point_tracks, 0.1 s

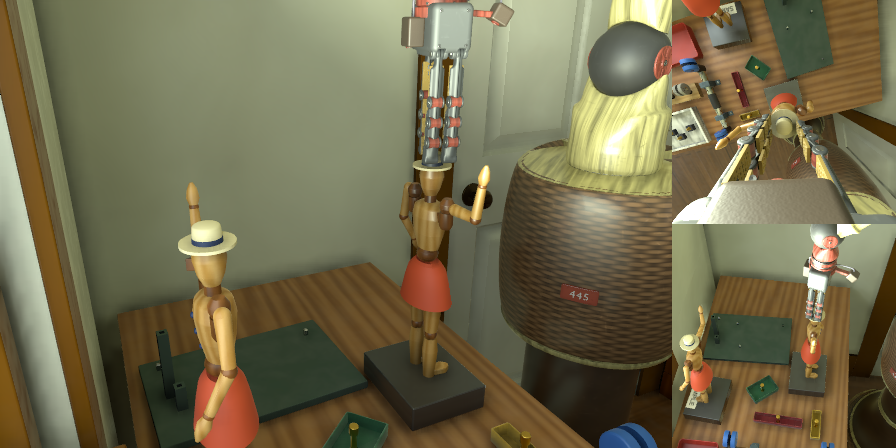R 133 -110 759, 0 93 36, -19 -35 92, 40. Base. Camera 577, -1 -93 -36
0: (437.6, 51.0, 0.716)
1: (440.1, 147.5, 0.731)
2: (424.7, 138.0, 0.787)
base: (0.000, 0.000, 0.000)

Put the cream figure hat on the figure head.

0: (446.8, 24.3, 0.713)
1: (449.0, 121.7, 0.728)
2: (432.9, 114.0, 0.783)
